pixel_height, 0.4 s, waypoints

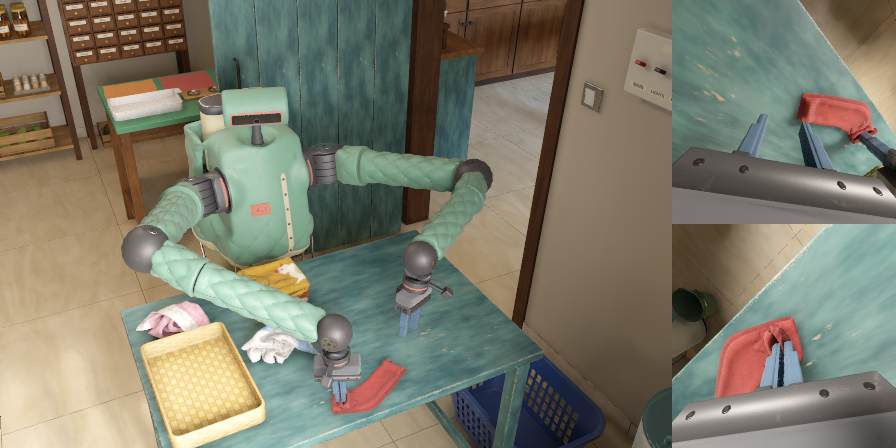R 2 1260 1180, 7 100 0, -100 7 4, 4. L 182 1184 1345, -10 98 -14, -59 -17 -79, 44. Base. Camera 1282, 0 54 84, 100 1 0

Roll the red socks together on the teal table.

R340395021500500495510 L408327098 B500500500
